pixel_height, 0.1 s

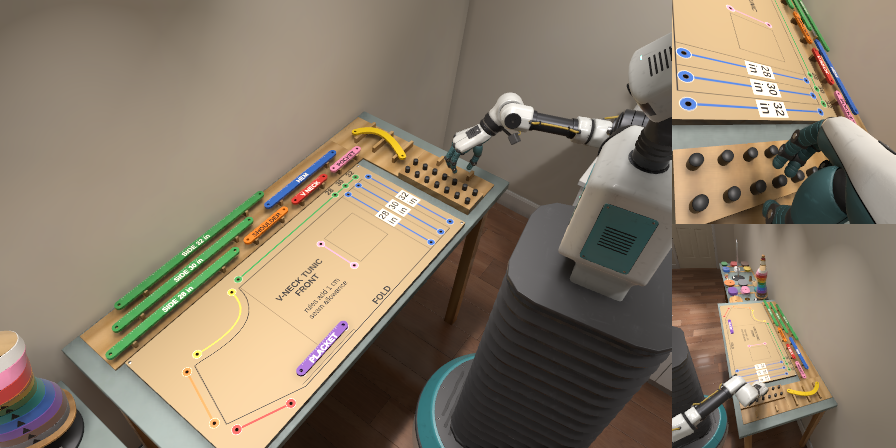R 380 1169 1270, -4 100 -1, -98 -4 -17, 31, tips 15 24 124, 24 70 126, 6 70 125, -10 40 66, -21 39 60. Base. Camera 1248, 0 75 66, 100 0 0

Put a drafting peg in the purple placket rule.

R457172054500499500491t500504500i500494499m500495500r500500500l500500500
